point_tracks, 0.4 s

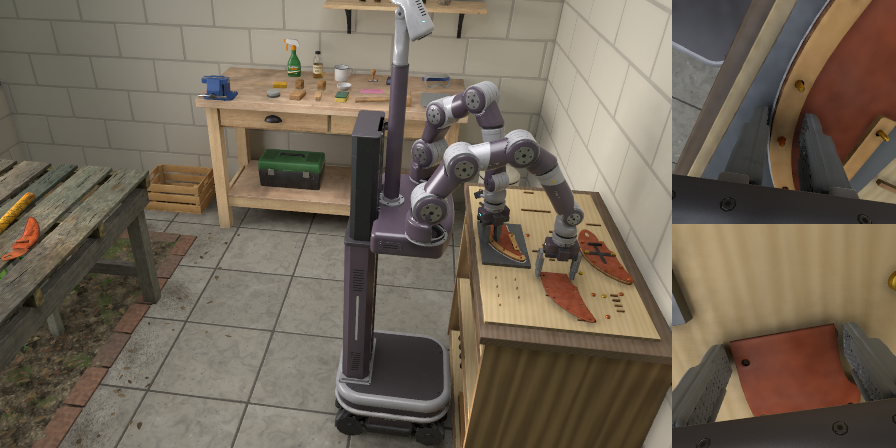R 696 156 1773, 0 85 53, 99 8 -13, 94. L 536 49 1926, 7 84 54, 98 -17 14, 28. Base. Camera 1097, 1 -85 -53
0: (561.8, 240.9, 1.709)
1: (535.2, 270.7, 1.780)
2: (572.5, 273.8, 1.765)
10: (493.0, 207.6, 1.862)
11: (496.7, 236.1, 1.929)
12: (483.8, 238.5, 1.923)
base: (0.000, 0.000, 0.000)

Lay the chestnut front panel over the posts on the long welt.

0: (561.9, 241.0, 1.708)
1: (541.3, 271.2, 1.777)
2: (566.3, 273.3, 1.767)
10: (493.3, 205.8, 1.858)
11: (497.1, 234.4, 1.926)
12: (484.1, 236.9, 1.919)
